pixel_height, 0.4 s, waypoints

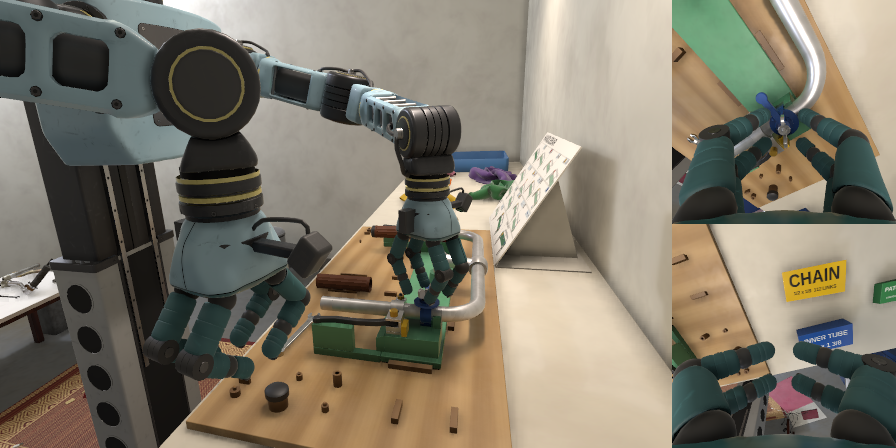R -88 201 300, -1 100 0, -55 0 -84, 15, tips 19 -15 109, 19 16 109, -19 15 109, -19 -15 109. L 118 256 561, 0 100 0, 59 0 -81, 28, tips 19 22 131, 19 -22 131, -19 -22 131, -19 22 131. Base. Camera 364, -2 26 96, 100 6 0

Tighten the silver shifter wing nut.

R243368163500500500501t500500500i500500500m500499499r500500500 L426286108500499500491t500496500i500505500m500505500r500496500 B500500500
